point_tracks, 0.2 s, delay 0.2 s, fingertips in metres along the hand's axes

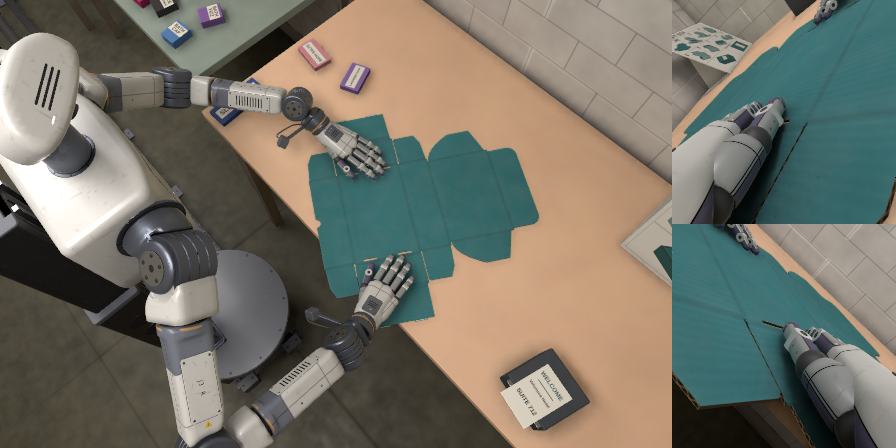R 104 170 1198, 25 9 96, 46 -89 -4, 30, tips 55 104 74, 26 143 97, 4 154 102, -18 144 98, -40 123 85. L 38 -151 1337, 34 52 78, -74 -36 56, 32, tips 56 -104 74, 27 -146 94, 5 -156 98, -18 -147 95, -40 -123 85. Camera 1933, -7 -38 -92
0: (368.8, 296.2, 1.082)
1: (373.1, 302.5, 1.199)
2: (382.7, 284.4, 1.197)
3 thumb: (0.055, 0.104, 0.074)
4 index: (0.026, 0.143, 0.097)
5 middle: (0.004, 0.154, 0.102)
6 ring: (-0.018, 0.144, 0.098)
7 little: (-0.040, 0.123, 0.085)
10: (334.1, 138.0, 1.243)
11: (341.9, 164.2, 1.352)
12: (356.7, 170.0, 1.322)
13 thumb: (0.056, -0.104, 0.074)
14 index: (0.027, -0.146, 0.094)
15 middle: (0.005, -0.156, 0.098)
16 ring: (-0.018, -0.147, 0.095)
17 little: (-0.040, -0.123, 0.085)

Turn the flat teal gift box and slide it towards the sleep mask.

0: (367.4, 296.1, 1.090)
1: (371.4, 301.2, 1.207)
2: (377.4, 288.1, 1.207)
3 thumb: (0.055, 0.104, 0.075)
4 index: (0.026, 0.140, 0.099)
5 middle: (0.007, 0.141, 0.113)
6 ring: (-0.015, 0.141, 0.102)
10: (326.2, 141.3, 1.247)
11: (335.5, 167.4, 1.354)
12: (346.3, 171.4, 1.334)
13 thumb: (0.055, -0.104, 0.074)
14 index: (0.027, -0.142, 0.099)
15 middle: (0.004, -0.151, 0.105)
16 ring: (-0.018, -0.143, 0.100)
17 little: (-0.040, -0.122, 0.085)
